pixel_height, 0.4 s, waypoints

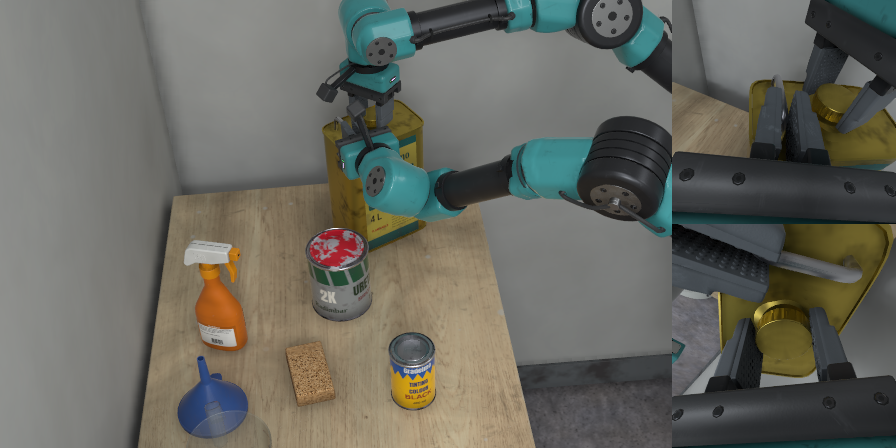R -12 995 1469, 0 100 0, -80 0 59, 42. L -49 991 1412, -35 6 93, 93 -1 35, 9. Camera 1259, -5 65 76, 100 8 0

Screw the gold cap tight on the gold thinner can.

R371113265500530500490 L352131268499501501491
